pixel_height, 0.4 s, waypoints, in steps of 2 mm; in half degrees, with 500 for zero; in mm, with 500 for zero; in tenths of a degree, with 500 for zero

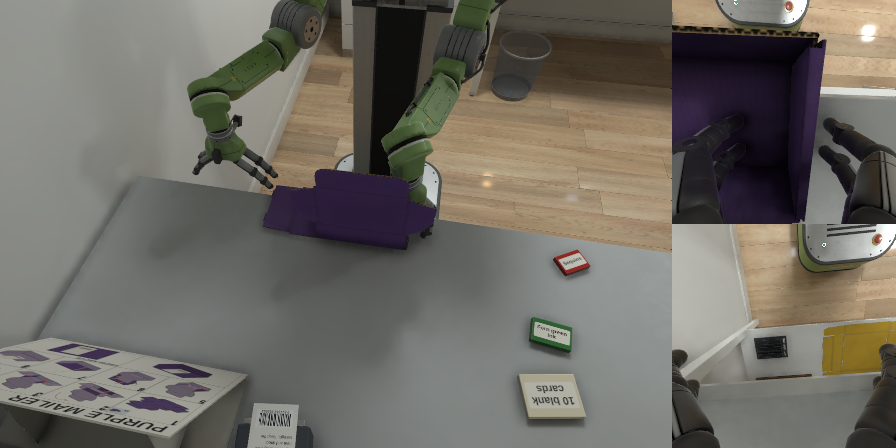R -289 845 745, 0 100 0, 96 0 -26, 126, tips 19 -101 127, 18 101 129, -18 103 128, -18 -101 130. L 123 823 567, 5 100 -1, 98 -5 -19, 88, tips 18 51 146, 18 -53 147, -18 -54 147, -18 50 146. Base. Camera 1643, -3 82 57, 100 3 0

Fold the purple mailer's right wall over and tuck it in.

R246182389500500500500t500500500i500501499m500500500r500499499 L401224407501500498497t500500500i500504500m500498500r500500500 B500500500
